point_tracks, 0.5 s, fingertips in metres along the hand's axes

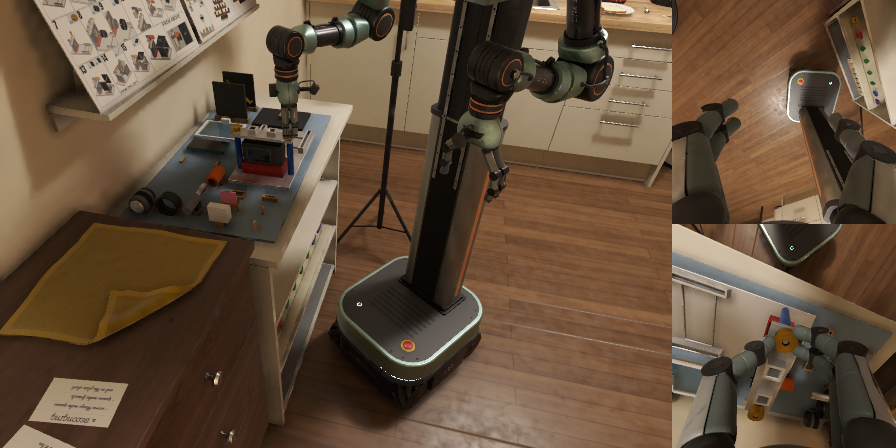R -128 -255 1296, -3 77 63, 19 63 -76, 17, tips 0 -17 145, 12 17 145, -12 17 146. L 268 -89 964, -2 77 63, -66 -49 57, 100, tips 0 60 146, 12 -58 147, -12 -58 147. Base. Camera 789, 2 -77 -63
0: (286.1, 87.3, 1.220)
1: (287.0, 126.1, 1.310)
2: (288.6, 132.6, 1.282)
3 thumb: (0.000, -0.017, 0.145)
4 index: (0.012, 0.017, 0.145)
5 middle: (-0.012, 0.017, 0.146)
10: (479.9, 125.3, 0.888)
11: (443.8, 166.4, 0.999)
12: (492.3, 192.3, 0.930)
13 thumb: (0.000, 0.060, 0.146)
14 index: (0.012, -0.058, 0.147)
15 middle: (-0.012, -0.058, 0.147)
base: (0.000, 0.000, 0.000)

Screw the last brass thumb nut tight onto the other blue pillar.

0: (287.1, 88.0, 1.219)
1: (292.4, 128.9, 1.300)
2: (285.3, 131.0, 1.290)
3 thumb: (0.000, -0.006, 0.141)
4 index: (0.012, 0.010, 0.143)
5 middle: (-0.012, 0.010, 0.144)
10: (480.0, 125.4, 0.888)
11: (443.8, 166.5, 0.998)
12: (492.4, 192.4, 0.929)
13 thumb: (0.000, 0.059, 0.145)
